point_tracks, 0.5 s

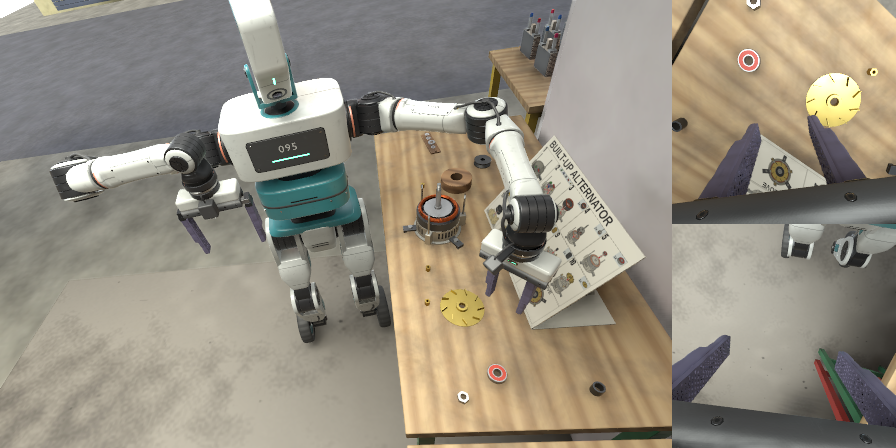R -247 42 877, 16 69 71, 98 -21 -3, 128. L 367 160 783, 17 69 71, -70 -43 58, 58. Base. Camera 887, -16 -69 -71
0: (213.5, 204.6, 0.792)
1: (203.9, 246.5, 0.879)
2: (263.0, 234.0, 0.875)
10: (515.1, 263.4, 0.698)
11: (487.8, 287.6, 0.805)
12: (522.6, 307.2, 0.760)
base: (0.000, 0.000, 0.000)

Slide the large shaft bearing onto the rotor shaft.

0: (213.5, 204.1, 0.793)
1: (203.8, 246.2, 0.880)
2: (263.0, 233.6, 0.876)
10: (515.2, 262.4, 0.698)
11: (488.0, 286.9, 0.805)
12: (522.8, 306.4, 0.760)
base: (0.067, -0.003, -0.064)
